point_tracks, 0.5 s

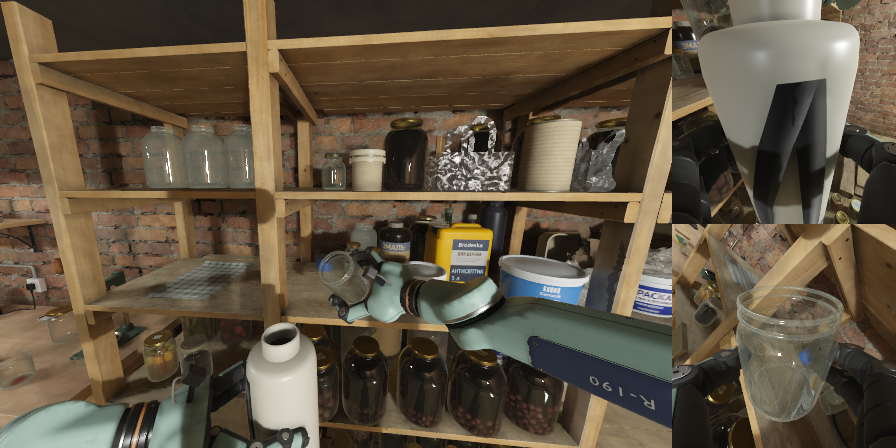R 25 134 532, -59 5 80, 48 -78 40, 78, tips 0 -50 176, 15 49 178, -15 52 177. L -87 298 378, 88 16 46, 43 17 -89, 100, tips 0 63 177, 15 -60 178, -15 -59 178. Camera 392, 0 -98 -18
0: (384.2, 288.8, 0.436)
1: (335.6, 298.3, 0.513)
2: (354.5, 262.0, 0.552)
3: (0.000, -0.050, 0.176)
4: (0.015, 0.049, 0.178)
5: (-0.015, 0.052, 0.177)
10: (201.8, 416.3, 0.324)
11: (292.7, 435.6, 0.325)
12: (276.2, 372.5, 0.432)
13: (0.000, 0.063, 0.177)
14: (0.015, -0.060, 0.178)
15: (-0.015, -0.059, 0.178)

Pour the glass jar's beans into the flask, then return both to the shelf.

0: (383.2, 292.1, 0.497)
1: (336.9, 296.8, 0.565)
2: (355.9, 275.8, 0.614)
3: (0.000, -0.026, 0.172)
4: (0.015, 0.032, 0.176)
5: (-0.015, 0.033, 0.176)
10: (201.6, 415.5, 0.323)
11: (291.2, 429.8, 0.331)
12: (276.9, 375.0, 0.424)
13: (0.000, 0.040, 0.176)
14: (0.015, -0.041, 0.177)
15: (-0.015, -0.039, 0.177)
